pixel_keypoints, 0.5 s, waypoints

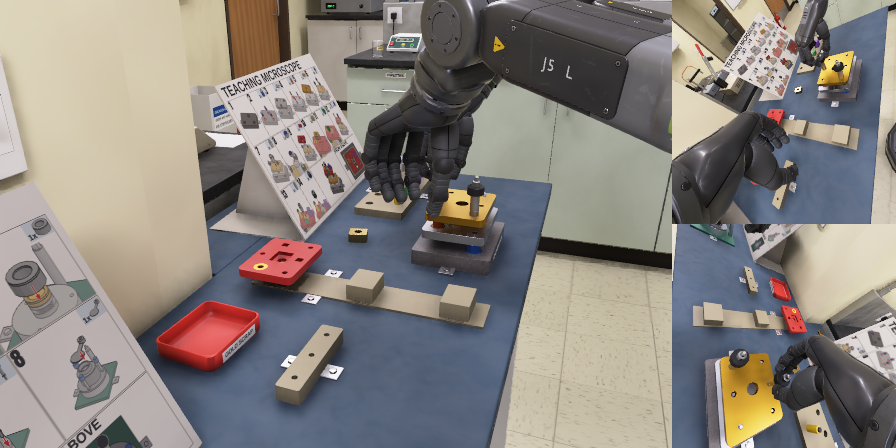R 175 -82 957, 2 92 40, -90 19 -39, 18, tips 15 29 124, 24 61 125, 6 64 125, -10 41 58, -21 40 53. L 95 -30 662, 2 92 40, 38 36 -85, 36, tips 15 -21 124, 21 -72 125, 4 -72 125, -12 -73 122, -27 -75 109. Base. Camera 439, -2 -92 -40

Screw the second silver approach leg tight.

R608312501612424487599421514t501512497i499495499m500494497r500501498l500501498 L587298501595471504572449498t500500500i500500500m500501500r500500500l500500500 B500500500
